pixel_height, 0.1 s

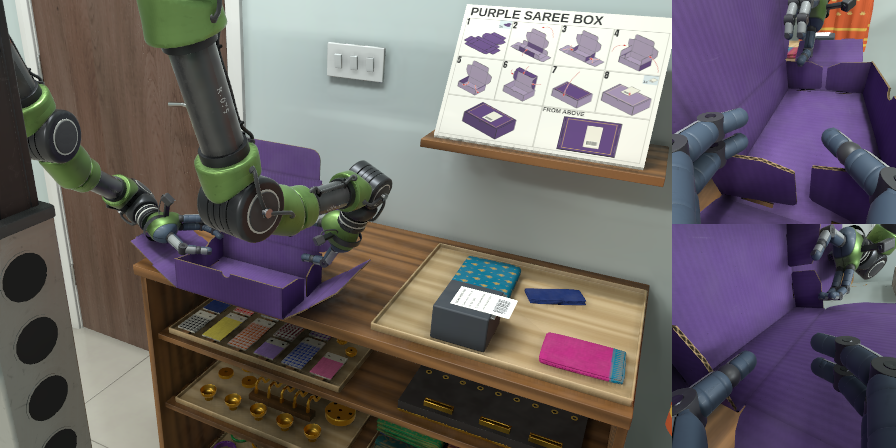R -60 606 1256, -73 50 47, -42 -87 27, 45, tips 0 -32 146, 12 30 147, -12 30 147. L -269 635 1322, 97 21 -15, -18 16 -97, 62, tips 0 41 145, 12 -38 146, -12 -38 146. Base. Camera 715, 1 41 91, 100 -3 0

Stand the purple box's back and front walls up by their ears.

R301242108501500501508t500493501i500500500m500500500 L214243074499499500502t500502500i500500500m500500500 B500500500
